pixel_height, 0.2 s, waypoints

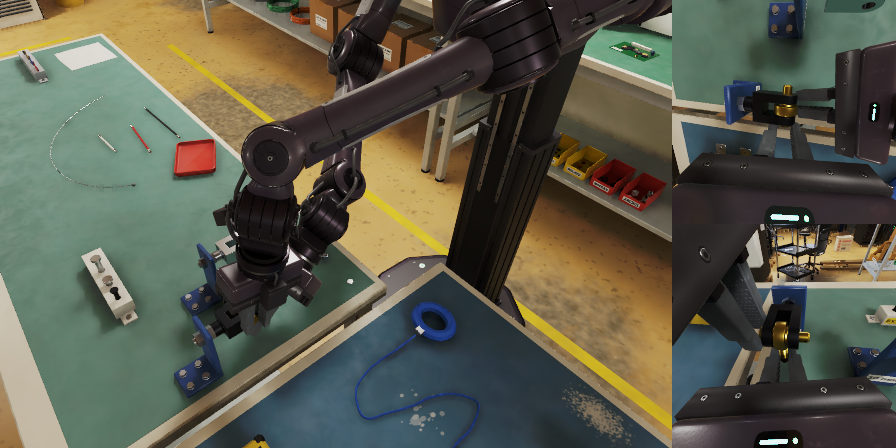R -137 637 434, -57 47 -68, -77 0 64, 11. L -119 592 409, -17 98 -7, 77 18 61, 19. Base. Camera 685, 0 69 72, 100 0 0

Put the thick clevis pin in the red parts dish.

R249323048500500500489 L256322092500500500481 B500500500
